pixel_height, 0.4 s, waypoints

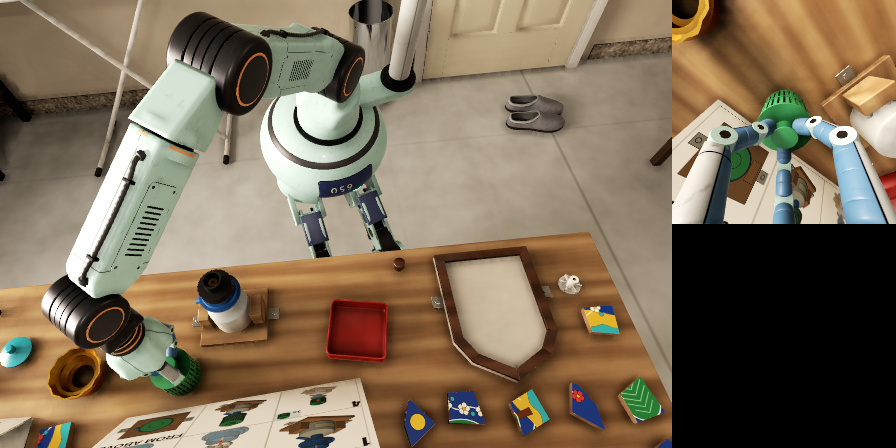R -335 734 204, 0 100 0, 93 0 37, 23, tips 0 -19 146, 17 10 146, -18 10 146. Base. Camera 810, -5 83 55, 100 6 0

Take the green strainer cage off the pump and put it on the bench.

R164364080500500500508t500495500i504502500m496502500 B500500500
